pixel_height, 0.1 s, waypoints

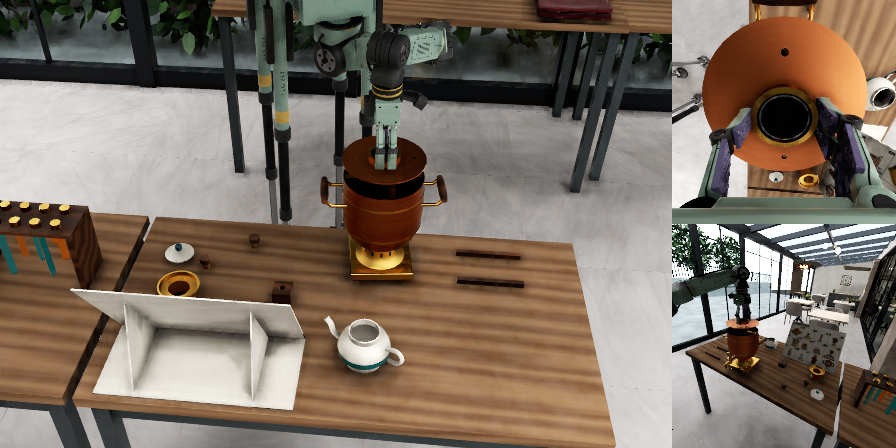R 104 910 1340, 0 100 0, 2 0 -100, 70. Base. Camera 1243, 0 64 77, 100 0 0

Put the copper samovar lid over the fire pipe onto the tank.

R383158314500499500490 B500500500
